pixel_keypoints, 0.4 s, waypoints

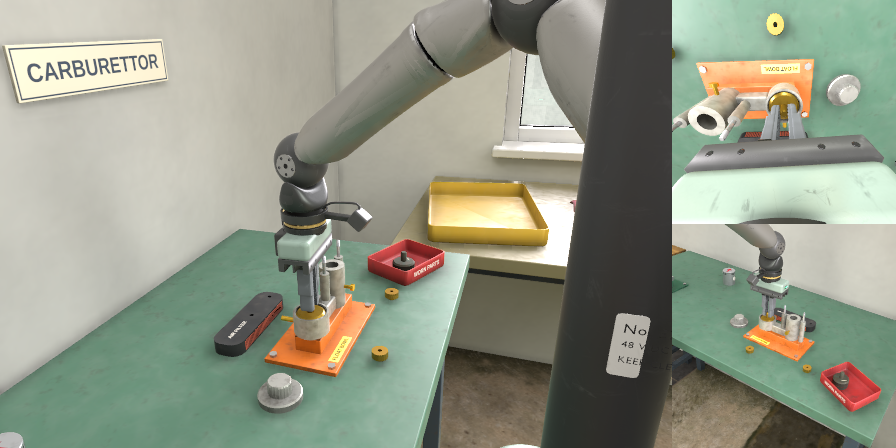R -41 119 781, 3 93 36, -29 35 -89, 11. Camera 482, -3 -93 -36

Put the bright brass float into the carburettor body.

R469509502476608499470621505
